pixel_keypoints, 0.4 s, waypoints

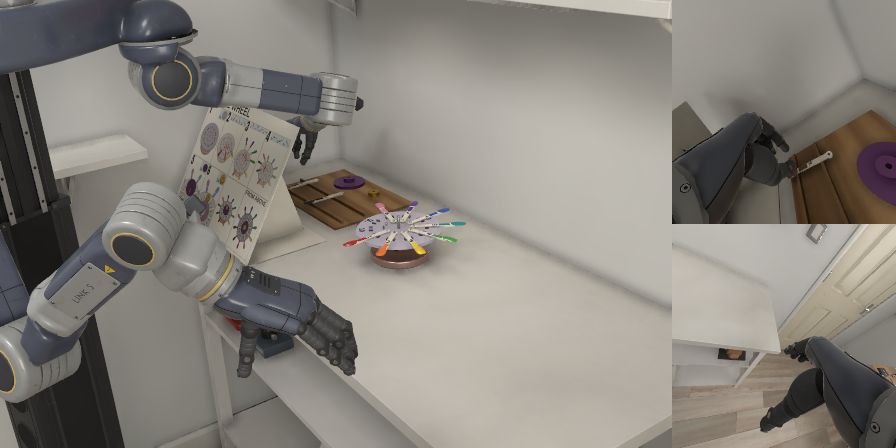R -47 155 862, 15 86 49, 99 -16 -2, 96, tips 15 -12 123, 21 106 124, 4 106 125, -13 107 122, -28 104 102. L -88 -166 1865, -11 82 57, 57 52 -64, 5, tips 15 -32 124, 16 -61 125, 6 -44 74, -10 -40 66, -21 -39 59. Base. Camera 1496, -7 -91 -41

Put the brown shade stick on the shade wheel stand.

R438571500408713500508689500 L455344516457415507454412506t500500500i500500500m500500500r500500500l501500499 B500500500
